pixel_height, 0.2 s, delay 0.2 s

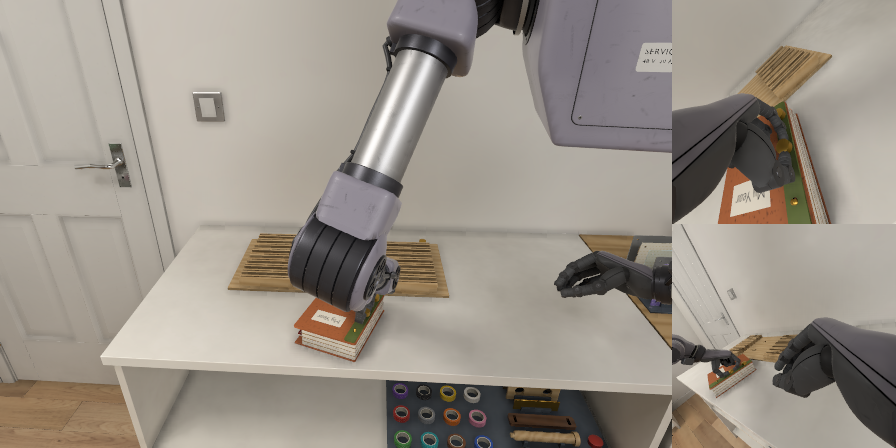R 418 496 685, -85 53 3, -8 -20 98, 4, tips 15 37 125, 21 57 125, 5 57 125, -12 57 122, -30 58 110. L 52 639 791, 0 100 0, -25 0 -97, 7, tips 15 -30 108, 22 -59 110, 5 -45 62, -12 -43 56, -28 -40 51. Base. Camera 690, -1 46 89, 100 2 0

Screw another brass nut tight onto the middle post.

R565286194t500500500i500500500m500499500r500500500l500500500 L364313052500578500493t502489496i499512493m500500501r500500500l500500500 B500500500
